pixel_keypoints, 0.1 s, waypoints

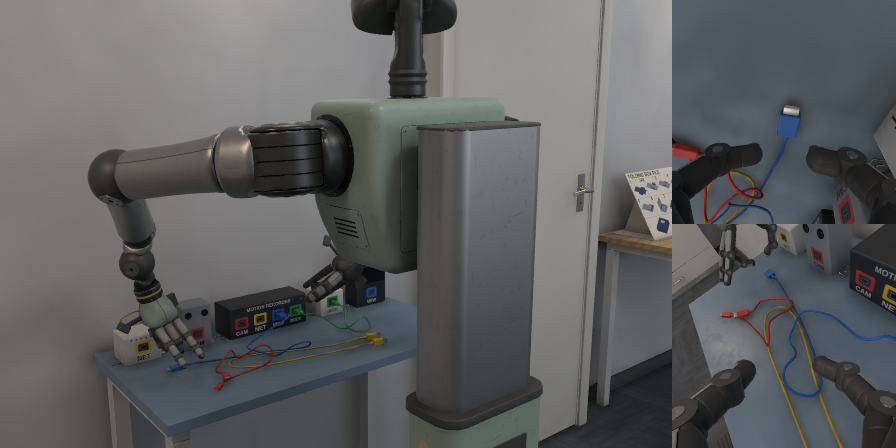R -60 177 1670, -78 62 -13, -11 6 99, 46, tips 0 -32 145, 23 103 129, 0 31 147, -23 102 129. L -378 298 1578, 25 91 32, -65 -9 76, 31, tips 0 26 129, 23 -102 129, 0 -23 130, -23 -101 131. Base. Camera 1423, -1 -98 -20

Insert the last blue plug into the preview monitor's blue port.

R512561499476608497474605502t500499500i500500501m500500500r500500501 L320636504332699505342708501t500499500i500500501m500500500r500498498 B500500500
